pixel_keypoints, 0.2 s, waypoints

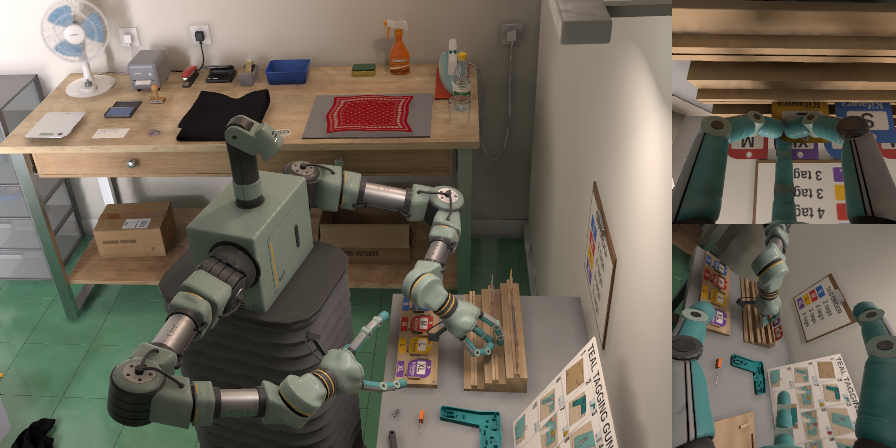R 81 254 1618, 66 -28 70, 71 -9 -70, 142, tips 0 -82 147, 71 41 147, -71 41 147. L 376 285 1910, 76 58 29, -23 -18 96, 4, tips 0 9 133, 8 -5 133, -10 -6 146. Base. Camera 1383, -8 -83 -55

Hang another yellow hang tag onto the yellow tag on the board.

R500723500510685500570688500 L620635500655675498657678502t500500500i500500499m503502499
